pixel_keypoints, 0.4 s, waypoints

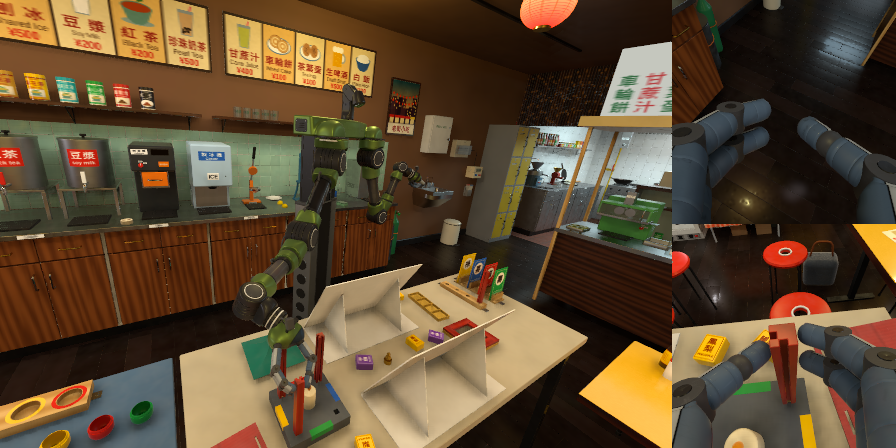R -85 363 638, 35 75 -57, -88 5 -47, 20, tips 0 -18 146, 12 19 147, -12 18 147. L 567 -266 1938, 44 35 82, 81 23 -54, 20, tips 0 19 145, 12 -18 147, -12 -18 146. Base. Camera 722, 7 -95 -31

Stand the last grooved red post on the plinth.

R451636482476706486453716475t500492500i500506500m500506500 L577429500583442500578441500t500500500i500500500m500500501 B500500500
